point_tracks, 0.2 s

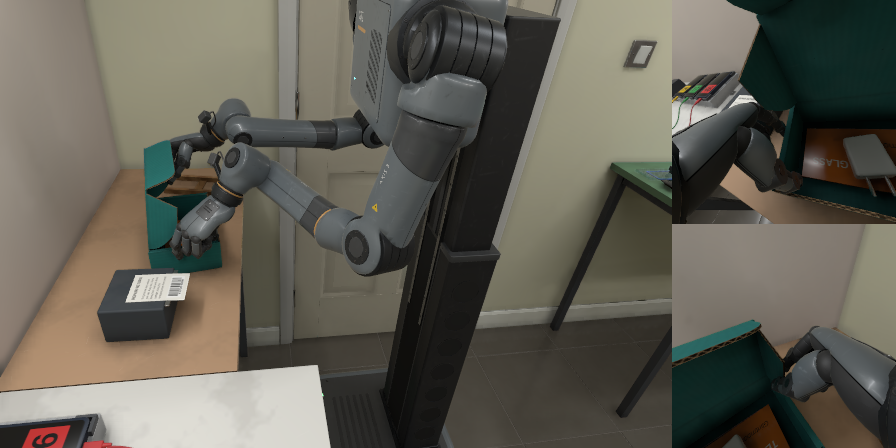R -410 -115 1067, -37 93 -6, -86 -32 40, 0, tips 19 34 124, 24 56 126, 6 45 64, -14 42 57. L -301 53 942, -22 71 67, 61 -44 66, 38, tips 16 -8 124, 27 -82 125, 6 -44 75, -13 -40 67. Base. Camera 626, 6 -84 -53
0: (186.6, 131.1, 1.074)
1: (170.1, 177.1, 1.063)
2: (164.4, 174.8, 1.071)
3: (0.019, 0.034, 0.124)
4: (0.024, 0.056, 0.126)
5: (0.006, 0.045, 0.064)
6: (-0.014, 0.042, 0.057)
10: (195.9, 207.0, 0.861)
11: (206.3, 241.4, 0.961)
12: (184.2, 254.2, 0.922)
13: (0.016, -0.008, 0.124)
14: (0.027, -0.082, 0.125)
15: (0.006, -0.044, 0.075)
16: (-0.013, -0.040, 0.067)
base: (0.000, 0.000, 0.000)

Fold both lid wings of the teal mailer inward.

0: (187.0, 132.5, 1.072)
1: (172.1, 179.0, 1.058)
2: (165.9, 176.9, 1.065)
3: (0.018, 0.033, 0.123)
4: (0.024, 0.056, 0.125)
6: (-0.013, 0.042, 0.057)
10: (195.8, 206.2, 0.862)
11: (206.1, 240.6, 0.962)
12: (184.4, 252.9, 0.925)
13: (0.017, -0.008, 0.124)
14: (0.026, -0.079, 0.125)
16: (-0.013, -0.040, 0.066)
